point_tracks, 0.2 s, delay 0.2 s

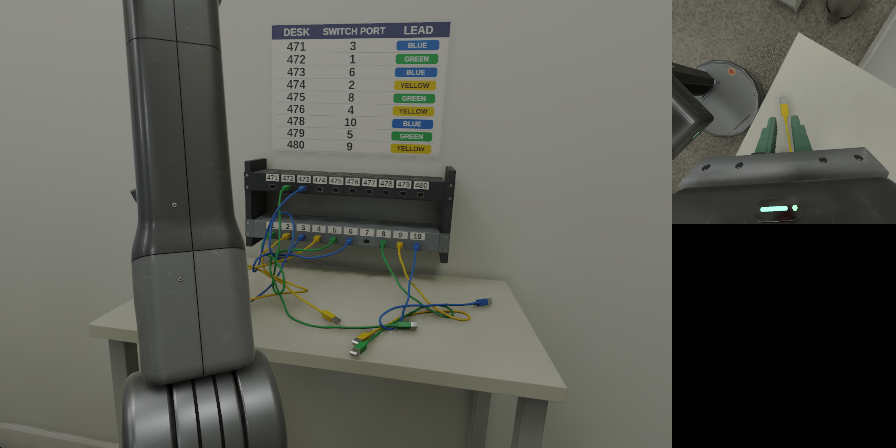R -283 104 733, -25 96 11, -38 -20 90, 20. Base. Camera 1144, 3 -98 -22
0: (190.3, 216.6, 0.719)
1: (176.5, 285.4, 0.715)
2: (175.9, 278.0, 0.751)
base: (0.000, 0.000, 0.000)

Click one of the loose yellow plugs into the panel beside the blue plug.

0: (188.6, 221.9, 0.720)
1: (175.1, 290.7, 0.716)
2: (173.8, 282.8, 0.752)
